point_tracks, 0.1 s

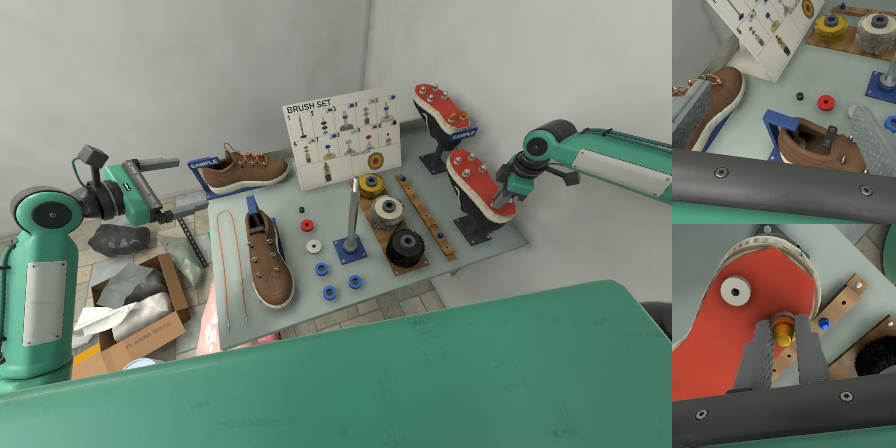R 454 -65 729, 0 54 84, -38 78 -50, 18. L -316 -85 551, 60 -31 73, 61 77 -17, 110. Base. Camera 765, 0 -55 -83
0: (523.0, 169.2, 0.628)
1: (497.5, 195.0, 0.738)
2: (496.6, 204.9, 0.719)
10: (117.1, 196.2, 0.463)
11: (202.1, 206.1, 0.540)
12: (170.5, 160.2, 0.562)
base: (0.000, 0.000, 0.000)

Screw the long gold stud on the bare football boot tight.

0: (523.1, 169.5, 0.628)
1: (499.1, 198.5, 0.732)
2: (494.8, 201.8, 0.725)
10: (117.1, 196.3, 0.463)
11: (202.1, 206.1, 0.540)
12: (170.5, 160.2, 0.562)
